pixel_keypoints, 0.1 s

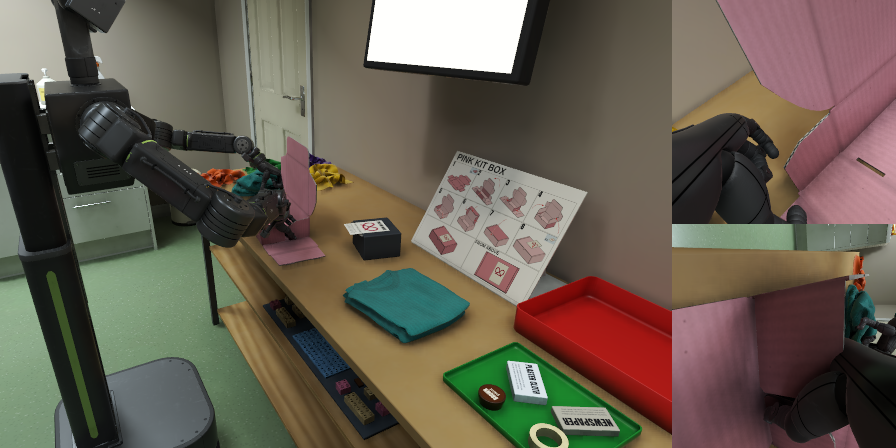R -133 36 1435, 58 58 57, -59 -19 79, 0, tips 14 31 104, 18 40 105, 3 39 104, -10 37 100, -22 38 91. L -215 -112 1689, 8 99 8, -99 9 -10, 32, tips 12 -9 91, 13 -70 92, 5 -37 62, -8 -34 55, -18 -33 50. Base. Camera 1379, 0 -92 -40

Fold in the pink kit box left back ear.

R430489503458522502455520502t506542471i496475484m501491494r501497499l500500501 L437411492430462493448462492t500500500i500500500m500500500r500500500l500500500 B500500500
